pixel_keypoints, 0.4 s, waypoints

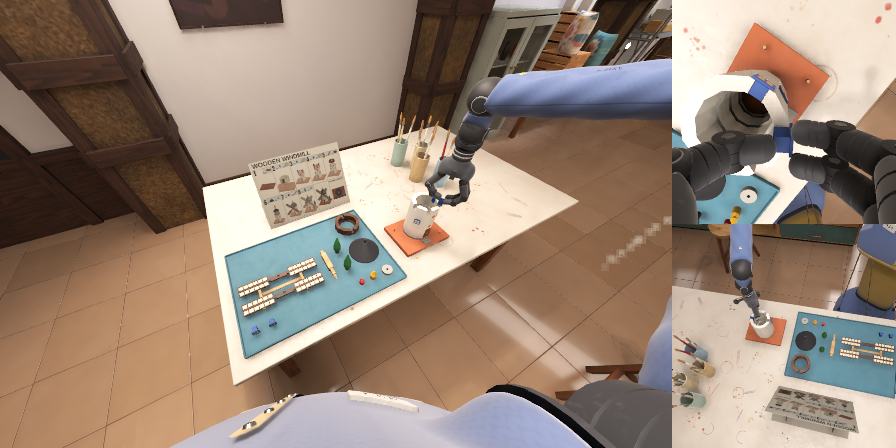R 401 -92 844, 1 68 73, 84 40 -38, 10, tips 0 -18 159, 15 15 161, -15 15 161. Base. Head -3 47. Camera 784, -1 -68 -74

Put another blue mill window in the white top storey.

R616423504602462500607465505t500507497i500494497m500496498 B500501500 E501500
